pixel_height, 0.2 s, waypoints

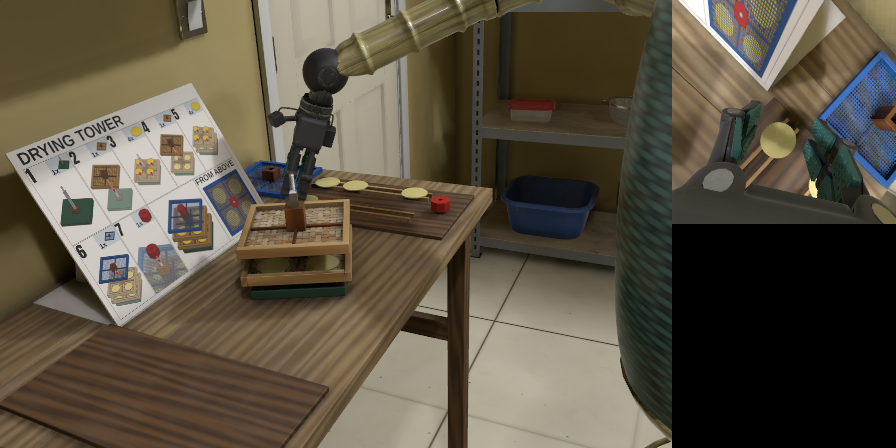R -118 502 1275, -34 94 0, -2 -1 100, 66. Camera 560, -3 43 90, 100 7 0

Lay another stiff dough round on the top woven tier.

R295189044
